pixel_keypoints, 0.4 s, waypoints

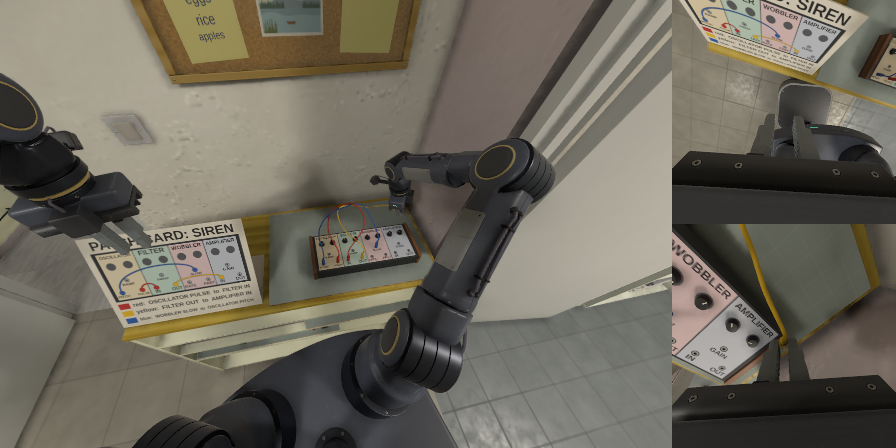R 237 -46 836, 23 55 81, 38 -81 44, 10. L -345 33 380, 0 63 77, 92 -30 25, 22. Base. Camera 745, 0 -63 -77

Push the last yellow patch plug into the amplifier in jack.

R578473418563501445565495439 L233449500 B500500500
